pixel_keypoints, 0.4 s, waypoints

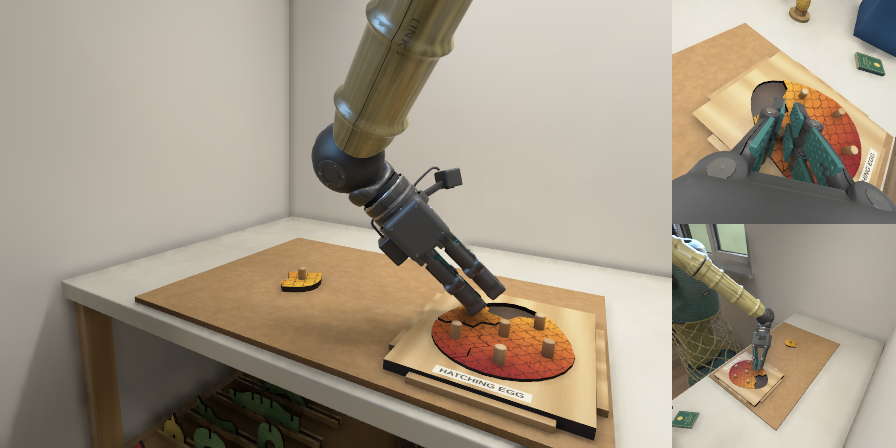R 177 82 529, 71 70 12, -7 23 -97, 11. Camera 256, 3 -97 -23

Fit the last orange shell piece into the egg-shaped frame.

R574499501637594492641604511
